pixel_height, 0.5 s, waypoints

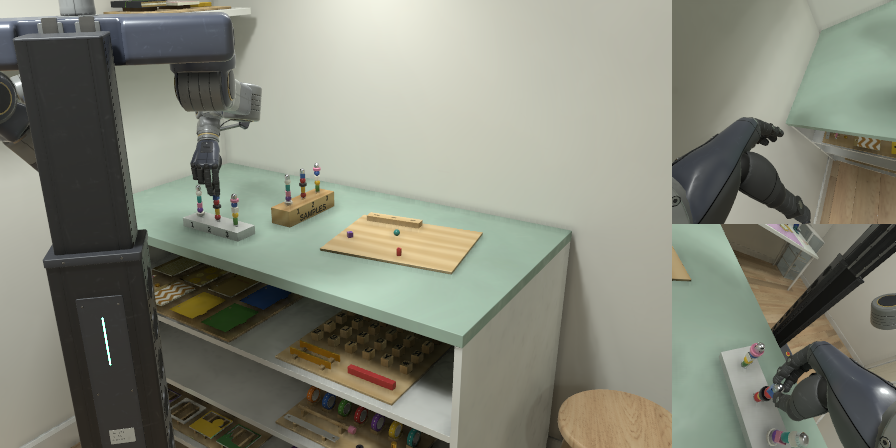R -353 562 1746, 0 100 0, 2 0 -100, 6, tips 14 35 124, 24 57 126, 6 54 125, -9 40 63, -21 39 57. L -723 437 1651, 0 100 0, 17 0 -99, 96, tips 15 12 123, 21 -106 124, 4 -106 125, -13 -107 122, -28 -104 102. Base. Camera 683, -1 36 93, 100 2 0

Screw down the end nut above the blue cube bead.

R214189121500545501494t504517494i498491496m500493496r500500495l500501496 L062158246 B500500500
